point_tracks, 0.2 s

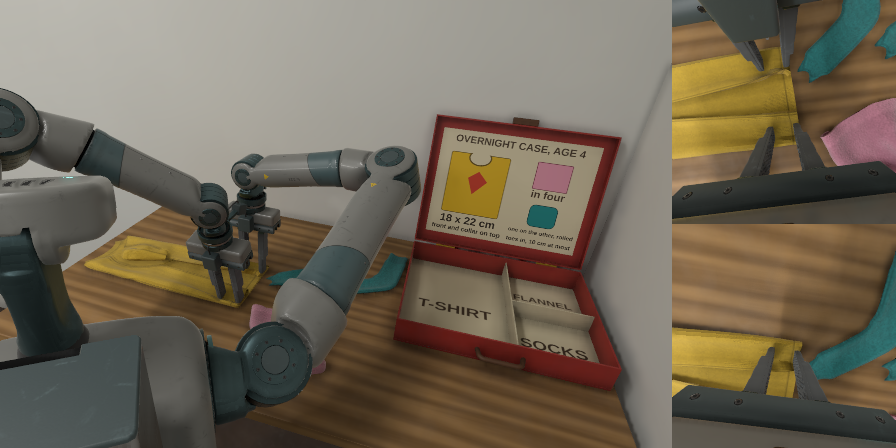R -212 107 1100, -6 88 47, 96 18 -22, 34. L -246 163 988, 0 77 64, 96 19 -22, 35. Base. Camera 651, 6 -88 -48
0: (251.8, 223.7, 1.043)
1: (243.6, 262.3, 1.105)
2: (262.9, 266.6, 1.094)
10: (220.4, 256.0, 0.912)
11: (239.9, 295.7, 0.982)
12: (218.6, 290.4, 0.995)
base: (0.000, 0.000, 0.000)

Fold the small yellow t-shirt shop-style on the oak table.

0: (251.9, 224.8, 1.044)
1: (243.6, 263.2, 1.107)
2: (263.1, 267.6, 1.095)
10: (220.7, 257.5, 0.914)
11: (240.1, 297.0, 0.985)
12: (218.9, 291.6, 0.997)
